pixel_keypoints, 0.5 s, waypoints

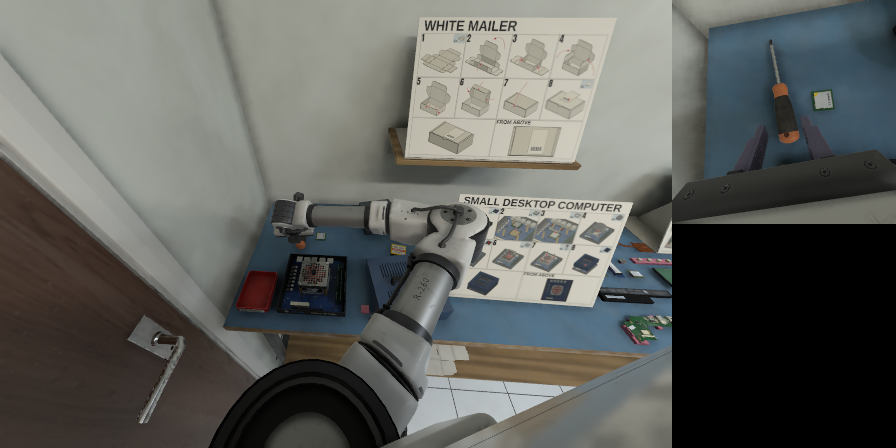R -126 35 757, -3 26 97, 100 -5 4, 47. Base. Head -16 45. Camera 622, 0 -71 -71

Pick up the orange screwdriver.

R459511563 E500500
